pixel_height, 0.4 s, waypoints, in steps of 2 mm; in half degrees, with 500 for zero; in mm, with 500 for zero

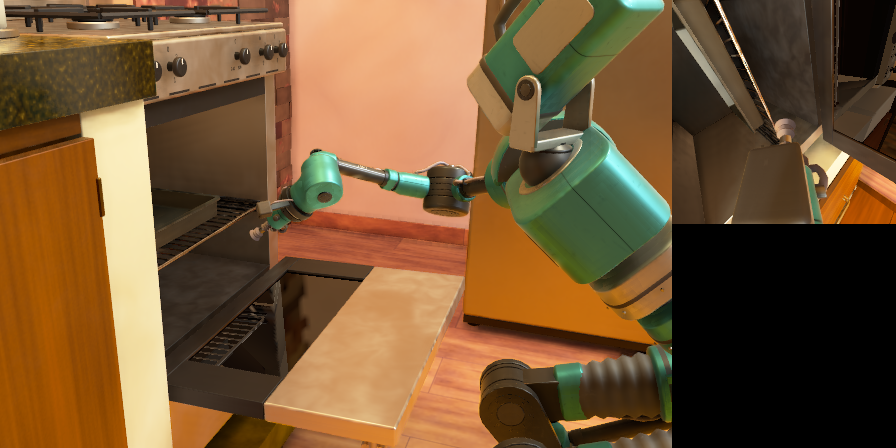R -153 437 1206, -72 64 26, 59 77 -25, 40. Camera 1006, 0 32 95, 100 -1 0

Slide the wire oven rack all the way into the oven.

done
